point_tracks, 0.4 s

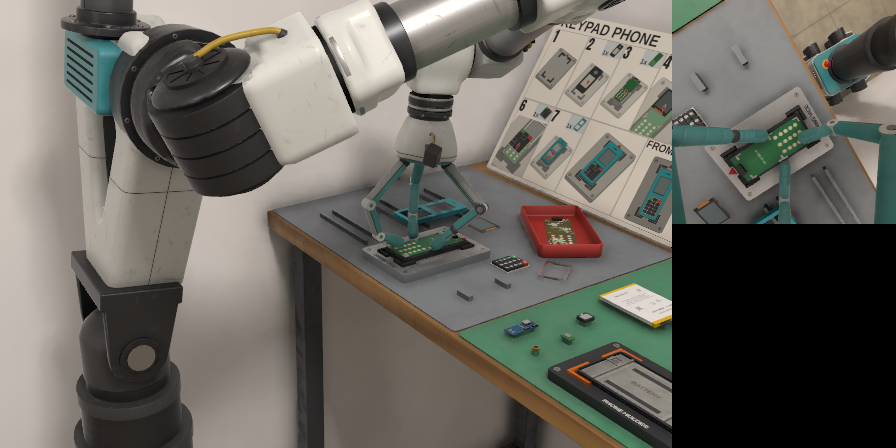R 109 49 1258, -7 95 32, -86 -22 46, 44, tips 0 -29 167, 23 14 166, -25 15 168. Camera 537, -1 -92 -39
0: (421.7, 175.4, 1.219)
1: (433.5, 263.2, 1.243)
2: (392.6, 252.4, 1.272)
3: (0.000, -0.029, 0.167)
4: (0.023, 0.014, 0.166)
5: (-0.025, 0.015, 0.168)

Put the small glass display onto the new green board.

0: (422.7, 166.9, 1.217)
1: (435.9, 254.9, 1.241)
2: (393.2, 244.7, 1.269)
3: (0.000, -0.029, 0.168)
4: (0.025, 0.014, 0.167)
5: (-0.025, 0.014, 0.168)
